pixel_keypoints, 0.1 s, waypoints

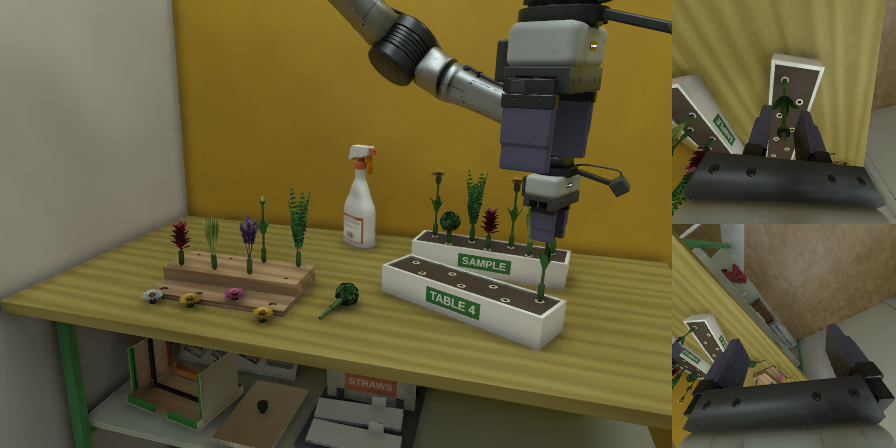R 187 -66 464, -1 96 28, -63 22 -74, 94. L 366 14 904, 1 96 29, -74 20 -64, 30. Base. Camera 454, 1 -96 -28

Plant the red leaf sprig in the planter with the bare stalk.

R725172500 L718390494703498494717490494 B500500500
